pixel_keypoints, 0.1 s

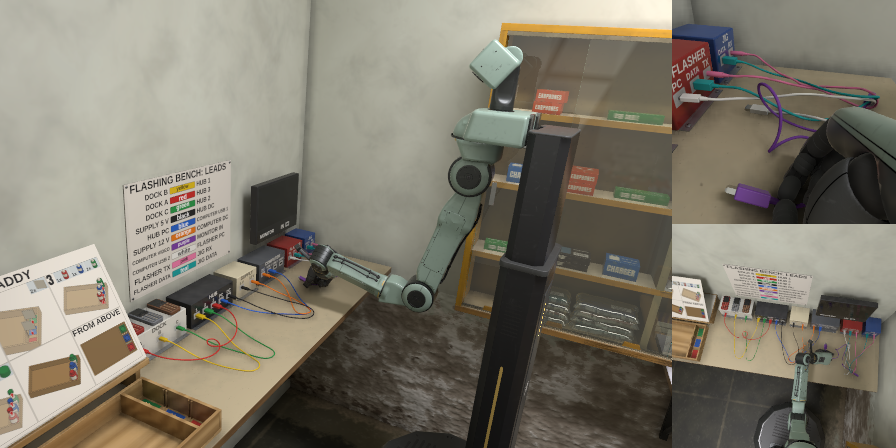R -100 231 1892, -48 69 54, 58 -21 79, 0, tips 22 47 129, 25 65 131, 8 52 87, -14 49 77. Base. Camera 817, 7 -95 -31

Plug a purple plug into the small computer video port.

R486558501471591500474589500t500502499i500498499m500500499r500500499 B500500500
